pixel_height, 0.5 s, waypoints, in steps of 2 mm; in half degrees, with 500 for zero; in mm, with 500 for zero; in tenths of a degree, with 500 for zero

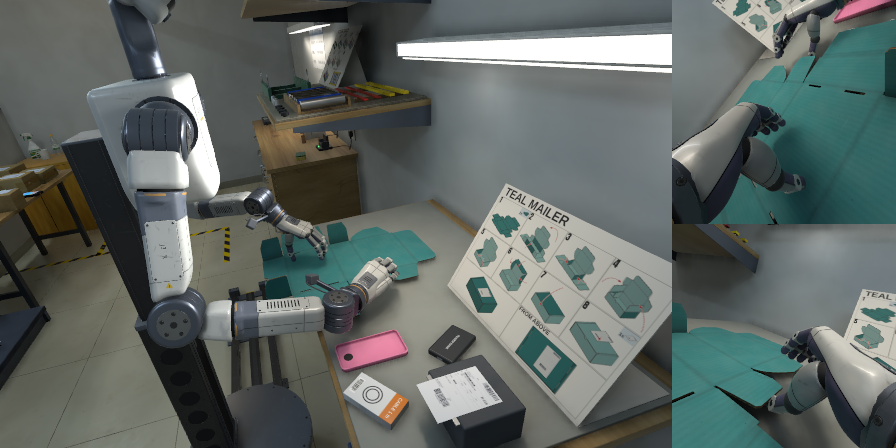R 37 587 814, 19 68 71, 65 -63 43, 66, tips 15 6 124, 21 88 125, 4 88 125, -12 89 122, -27 90 109. L -158 590 967, 14 99 -4, -95 15 28, 81, tips 15 1 124, 21 -96 125, 4 -96 125, -12 -97 122, -28 -98 106. Base. Camera 1540, -5 45 89, 99 11 0

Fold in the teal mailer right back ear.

R373275479498500500502t500497500i500500500m500500500r500500500l500500500 L312257460504500514502t500502500i500500500m500500500r500500500l501501501 B500500500
